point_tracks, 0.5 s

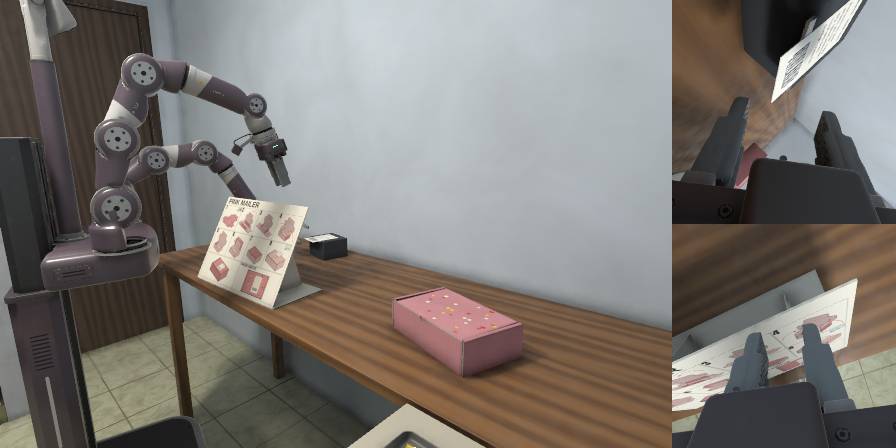R -158 -126 1161, 31 88 36, 53 16 -83, 30. L -131 37 1519, 88 46 -11, 47 -87 12, 54. Base. Camera 446, -3 -98 -20
0: (266.0, 141.2, 1.118)
1: (277.8, 179.6, 1.182)
2: (284.8, 180.7, 1.140)
10: (273.9, 218.3, 1.532)
11: (305.5, 224.2, 1.523)
12: (296.3, 241.0, 1.514)
base: (0.000, 0.000, 0.000)

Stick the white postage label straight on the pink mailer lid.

0: (265.7, 141.1, 1.117)
1: (277.6, 179.6, 1.181)
2: (284.6, 180.7, 1.140)
10: (283.6, 220.3, 1.555)
11: (312.8, 229.7, 1.544)
12: (307.7, 239.1, 1.539)
